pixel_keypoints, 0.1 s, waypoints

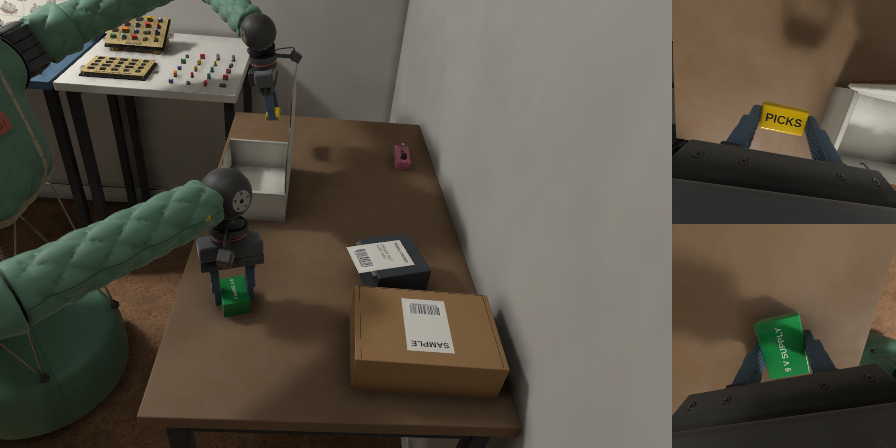R -191 133 933, -3 88 47, -94 13 -31, 49. L -171 -310 1354, 10 79 61, 1 61 -79, 59. Base. Camera 704, 9 -79 -60

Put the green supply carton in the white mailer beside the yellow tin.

R393523500414602499380611501 L413281444421358448424339446 B500500501
